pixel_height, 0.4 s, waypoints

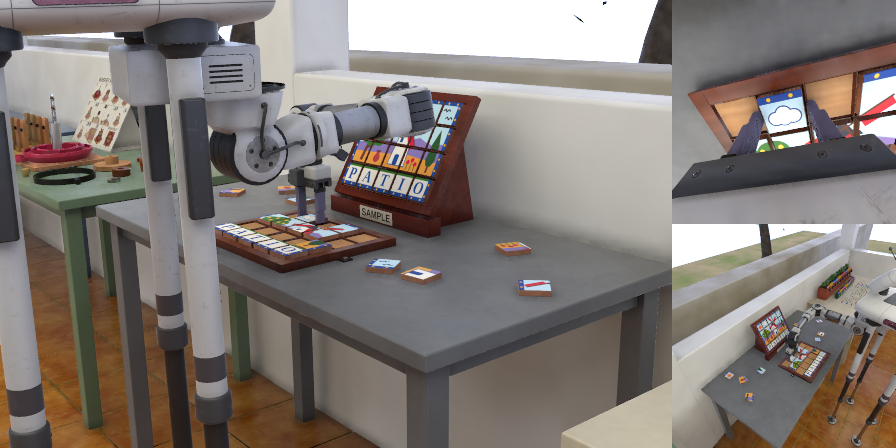R -71 479 1924, 1 100 0, 60 -1 -80, 62. Base. Camera 512, -1 25 97, 100 3 0

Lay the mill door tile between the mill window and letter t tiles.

R315206057500509500503 B500500500
